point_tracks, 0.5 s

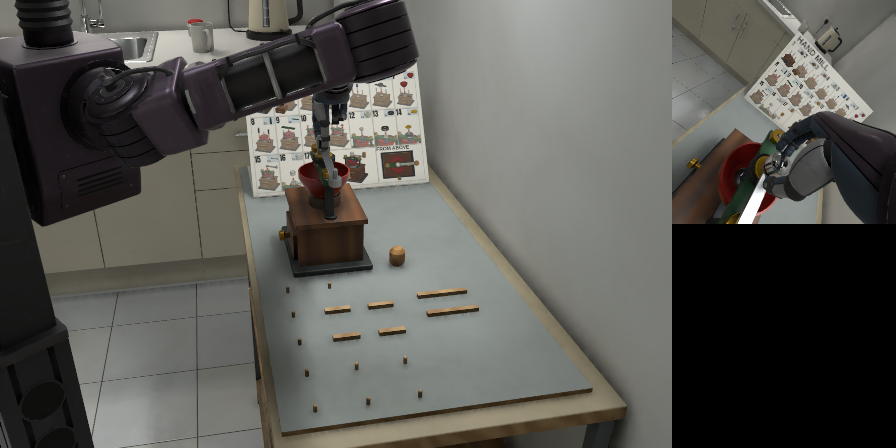R -23 -154 1192, 1 89 45, -14 -44 89, 32, tips 13 17 104, 20 62 105, 6 62 105, -8 34 53, -18 32 49. Base. Camera 656, 0 -89 -46
0: (321.4, 71.8, 1.138)
1: (324.3, 142.7, 1.169)
2: (320.8, 133.2, 1.215)
3: (0.013, 0.017, 0.104)
4: (0.020, 0.062, 0.105)
5: (0.006, 0.062, 0.105)
6: (-0.008, 0.034, 0.053)
7: (-0.018, 0.032, 0.049)
base: (0.000, 0.000, 0.000)

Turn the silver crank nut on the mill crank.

0: (321.4, 71.6, 1.136)
1: (330.9, 139.8, 1.180)
2: (313.6, 135.1, 1.202)
3: (0.013, 0.024, 0.104)
4: (0.020, 0.057, 0.105)
5: (0.006, 0.057, 0.106)
6: (-0.008, 0.033, 0.055)
7: (-0.018, 0.033, 0.050)
